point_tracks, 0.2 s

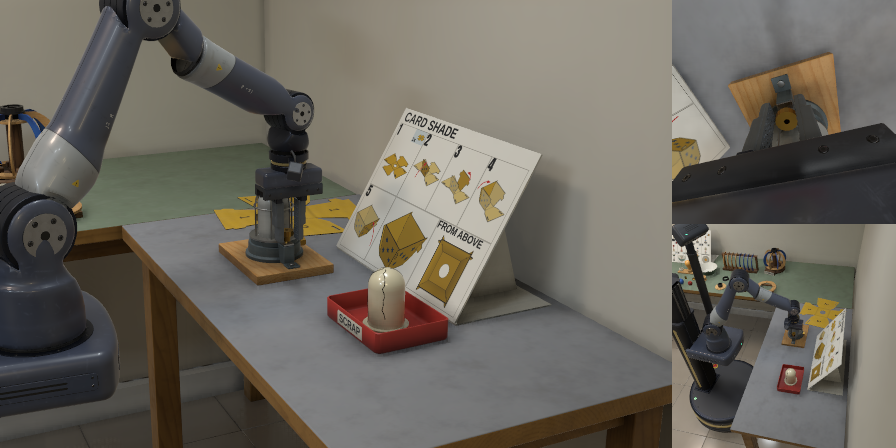R -84 17 1770, -1 95 30, -89 13 -43, 27. Camera 632, 0 -95 -30
0: (287.8, 167.5, 1.733)
1: (299.9, 230.9, 1.780)
2: (276.0, 234.3, 1.760)

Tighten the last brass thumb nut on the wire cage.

0: (286.3, 165.6, 1.747)
1: (298.2, 228.7, 1.792)
2: (274.4, 231.9, 1.772)
